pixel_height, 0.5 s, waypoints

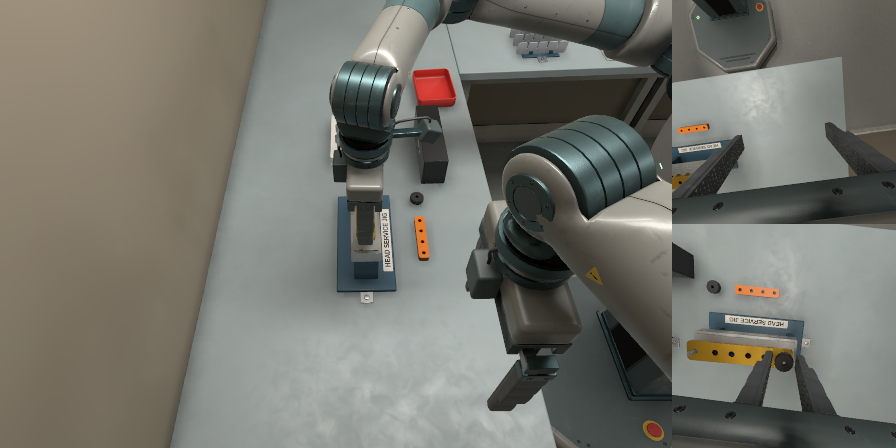R 18 587 441, 0 100 0, -6 0 -100, 36. L 146 483 201, 0 100 0, -1 0 -100, 128. Base. Camera 729, -4 79 61, 100 5 0

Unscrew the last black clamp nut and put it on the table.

R365226143501648500500 L488337247500500500500 B500500500
